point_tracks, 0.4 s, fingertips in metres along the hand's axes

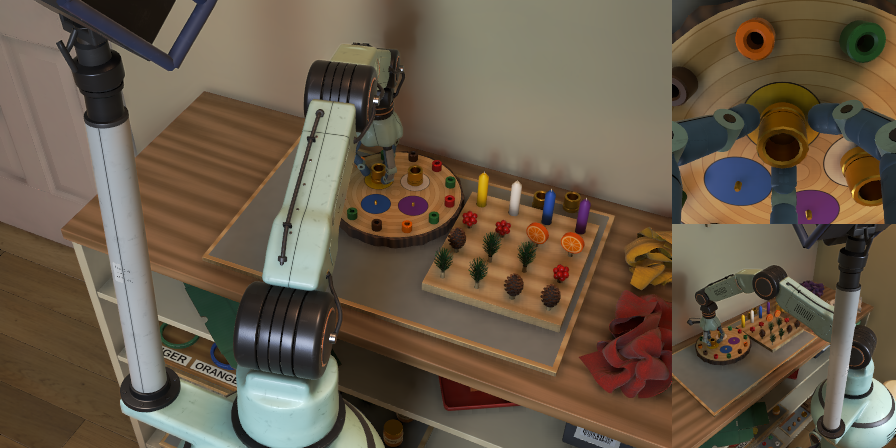R 89 -111 1876, 4 73 69, 99 3 -10, 36, tips 0 -26 146, 23 13 146, -23 13 146. Base. Camera 1258, -4 -73 -68
0: (377.7, 122.7, 1.794)
1: (364.5, 168.9, 1.879)
2: (391.8, 169.7, 1.874)
3 thumb: (0.000, -0.026, 0.146)
4 index: (0.023, 0.013, 0.146)
5 middle: (-0.023, 0.013, 0.146)
base: (0.000, 0.000, 0.000)

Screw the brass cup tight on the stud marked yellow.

0: (377.4, 122.7, 1.794)
1: (368.6, 176.0, 1.862)
2: (387.1, 162.7, 1.891)
